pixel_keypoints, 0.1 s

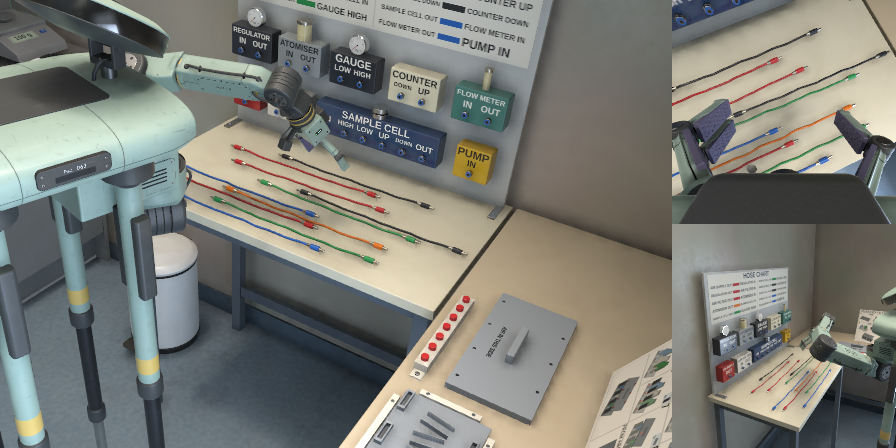R -15 -161 1737, 40 54 74, 58 48 -66, 120. Base. Camera 984, 8 -84 -54

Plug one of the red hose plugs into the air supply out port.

R454333531442372524490389547
